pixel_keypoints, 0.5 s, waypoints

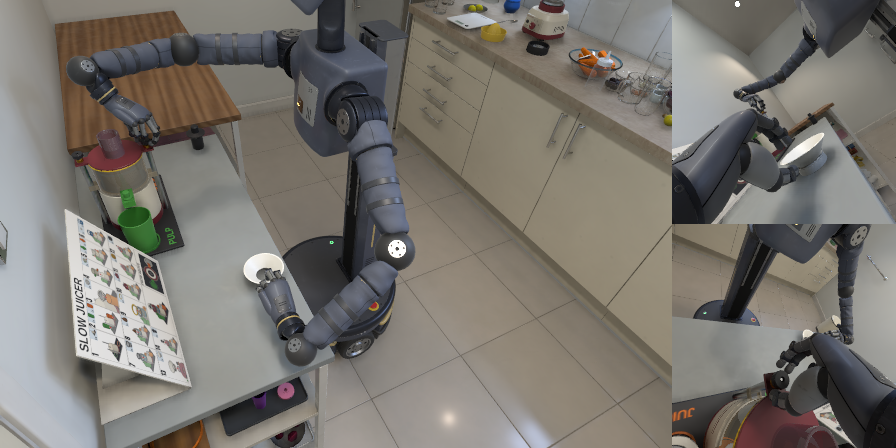R -545 -243 1236, -4 72 69, 98 15 -10, 31, tips 15 23 124, 24 70 125, 6 70 125, -10 40 65, -22 39 58. L -164 162 1141, -38 -9 92, 23 95 19, 30, tips 15 -24 124, 23 -69 126, 6 -69 125, -10 -40 66, -21 -39 60. Base. Camera 1718, 4 -72 -69

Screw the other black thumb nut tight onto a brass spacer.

R297315501303370501316373502t500508500i500491500m500493500r500500500l500500501 L450607500440602499435580500t500500499m500500500r500500500l500500501 B500500500
